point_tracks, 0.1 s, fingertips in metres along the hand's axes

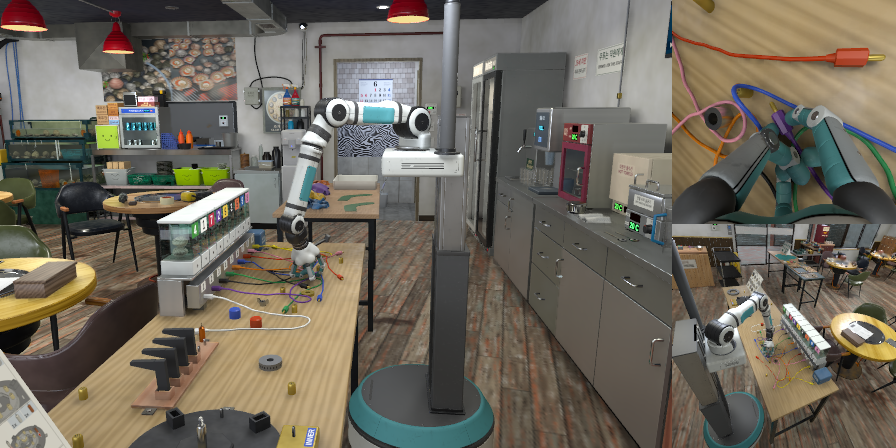R -83 186 1943, 28 75 61, -44 66 -61, 39, tips 0 28 99, 15 -4 146, 16 22 108, -16 22 108, -14 -4 146. Base. Camera 1418, -1 -98 -21
0: (302.8, 249.7, 1.870)
1: (316.5, 267.1, 1.961)
2: (309.2, 278.4, 1.925)
3 thumb: (0.000, 0.028, 0.099)
4 index: (0.015, -0.004, 0.146)
5 middle: (0.016, 0.022, 0.108)
6 ring: (-0.016, 0.022, 0.108)
7 little: (-0.014, -0.004, 0.146)
base: (0.000, 0.000, 0.000)

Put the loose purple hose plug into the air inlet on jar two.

0: (302.9, 250.9, 1.871)
1: (316.6, 268.3, 1.962)
2: (309.3, 279.5, 1.926)
3 thumb: (0.000, 0.028, 0.100)
4 index: (0.010, -0.003, 0.143)
5 middle: (0.015, 0.022, 0.109)
7 little: (-0.008, -0.003, 0.144)
